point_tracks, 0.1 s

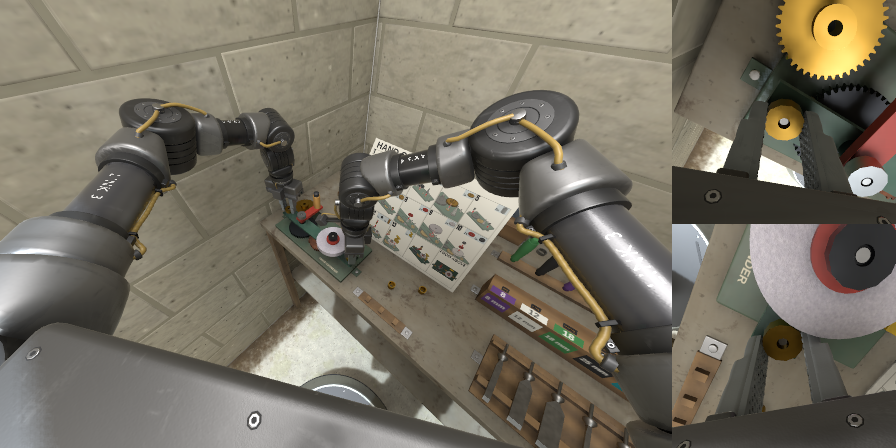R 46 91 652, 0 65 76, 2 -76 65, 27. L -163 -56 778, 0 65 76, 91 31 -26, 26. Base. Camera 622, 0 -65 -76
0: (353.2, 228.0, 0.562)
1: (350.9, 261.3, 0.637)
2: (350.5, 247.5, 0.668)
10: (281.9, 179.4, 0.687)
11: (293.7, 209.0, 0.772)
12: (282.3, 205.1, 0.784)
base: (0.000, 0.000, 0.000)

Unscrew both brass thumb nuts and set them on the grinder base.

0: (353.5, 227.7, 0.561)
1: (351.3, 256.9, 0.646)
2: (350.7, 251.1, 0.659)
10: (281.7, 179.2, 0.687)
11: (290.4, 207.5, 0.776)
12: (285.3, 206.1, 0.780)
